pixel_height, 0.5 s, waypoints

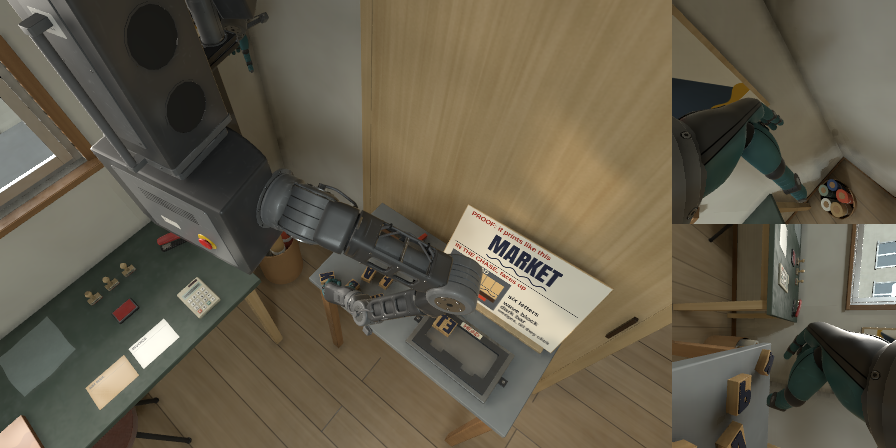R -69 1221 541, 8 66 75, -100 0 10, 43, tips 15 7 124, 15 86 126, 6 44 74, -10 40 66. L -341 774 1117, 2 100 1, 51 0 -86, 96, tips 15 12 123, 21 -106 124, 4 -106 125, -13 -107 122. Base. Camera 1300, -5 84 54, 100 6 0

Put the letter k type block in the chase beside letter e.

R326278062500469500501t500500500i500500500m500500500r500500500 L242058526 B500500500
